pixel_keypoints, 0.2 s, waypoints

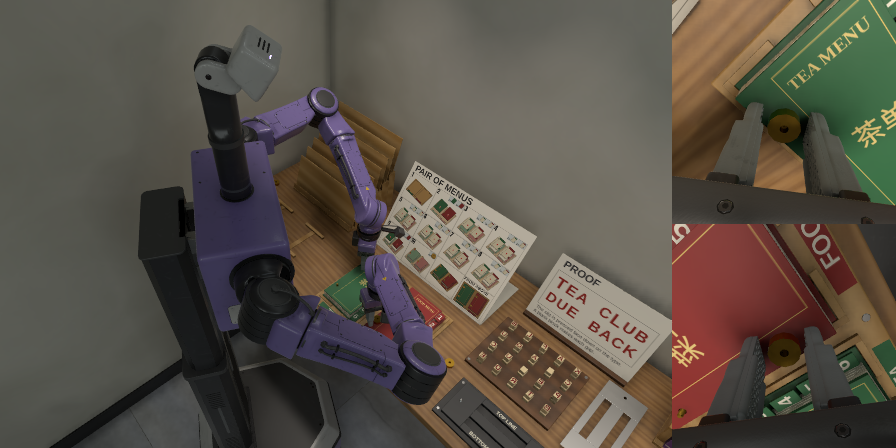R 114 259 1321, 0 70 71, -96 19 -19, 34. L 94 114 1463, 0 70 72, -20 70 -68, 34. Base. Camera 1177, 0 -70 -72

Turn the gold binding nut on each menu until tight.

R543600500545629507535649492 L532514499534563500526544498 B500500500
